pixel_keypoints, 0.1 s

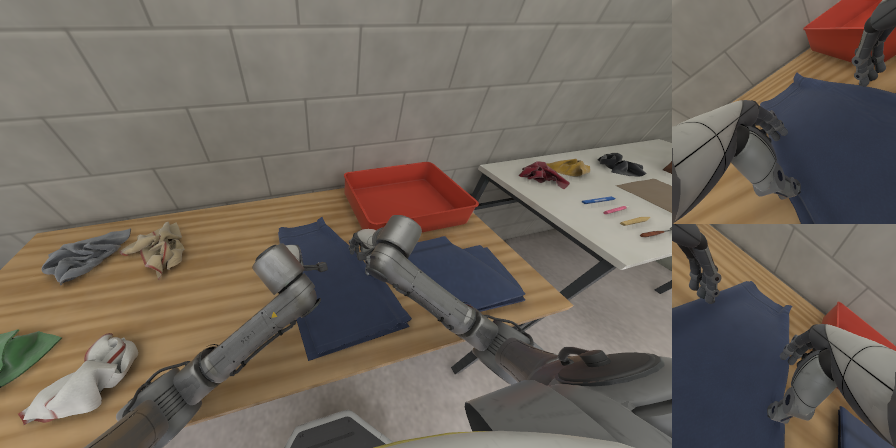R 76 114 699, -5 75 66, -35 -63 69, 72, tips 11 7 134, 25 95 136, 7 95 135, -11 96 131. L -109 148 662, 7 69 72, 23 69 -69, 72, tips 11 -7 134, 25 -95 135, 7 -95 136, -11 -96 132. Base. Head -14 43. Camera 631, 0 -73 -69

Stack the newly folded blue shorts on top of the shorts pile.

R527516512528576507516538516t500500500i500500500m500500500r500500500 L452542508463601499458559509t500501500i500500500m500500500r500500500
